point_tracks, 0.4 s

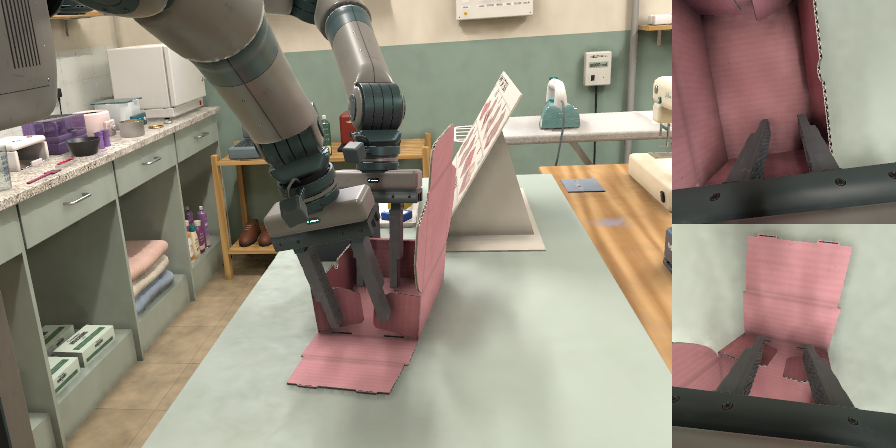R 29 115 890, 33 86 40, -91 17 39, 56. L 65 83 1057, 2 99 11, -95 -2 30, 40. Base. Camera 406, -7 -95 -29
0: (326.5, 232.6, 0.843)
1: (384.9, 308.4, 0.876)
2: (330.9, 315.3, 0.905)
10: (376.6, 199.3, 1.044)
11: (358.6, 276.7, 1.066)
12: (396.6, 278.4, 1.048)
base: (0.000, 0.000, 0.000)

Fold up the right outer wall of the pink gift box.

0: (320.4, 239.1, 0.814)
1: (379.6, 317.2, 0.848)
2: (325.8, 324.7, 0.874)
10: (377.0, 209.2, 1.049)
11: (359.2, 286.0, 1.072)
12: (397.1, 287.7, 1.054)
